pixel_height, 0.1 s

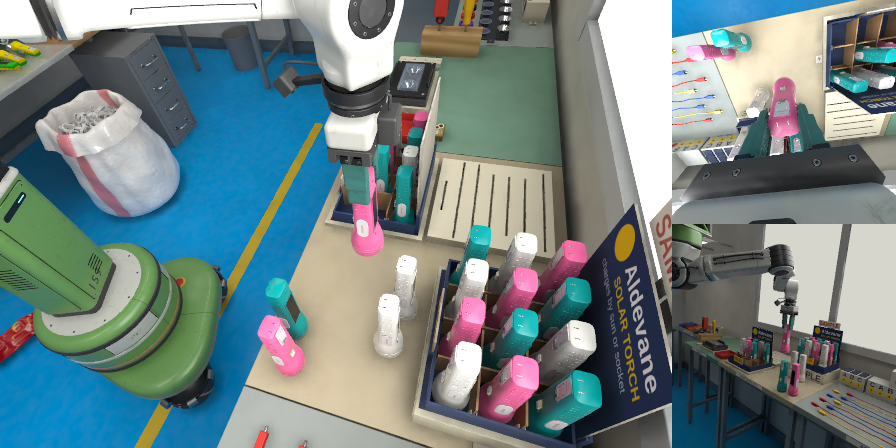R -1 346 346, 1 100 -1, 28 0 96, 38. Base. Camera 630, -8 78 62, 99 11 0

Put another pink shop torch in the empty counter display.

R366163270500501500462 B500500500
